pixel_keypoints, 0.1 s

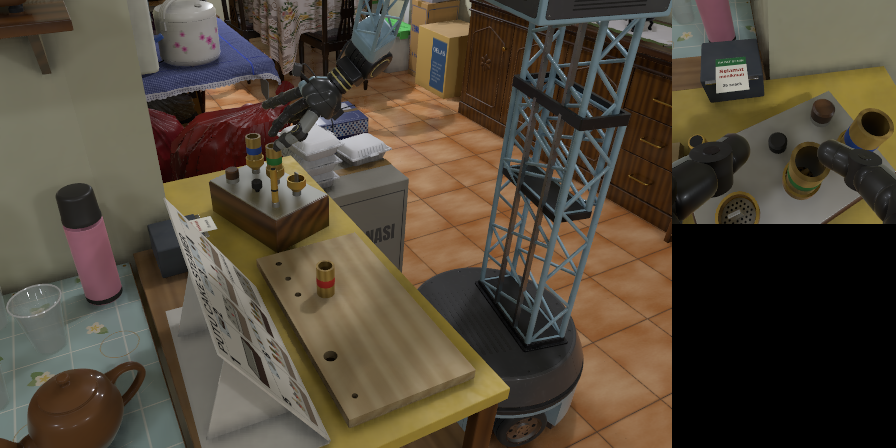R -135 -208 1339, -75 63 20, -23 -54 81, 51, tips 0 -38 176, 30 123 158, 0 36 178, -30 124 157. Camera 1595, -1 -83 -55

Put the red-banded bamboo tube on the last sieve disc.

R487324467453390461445368467t500500500i500502499m500500500r500500500
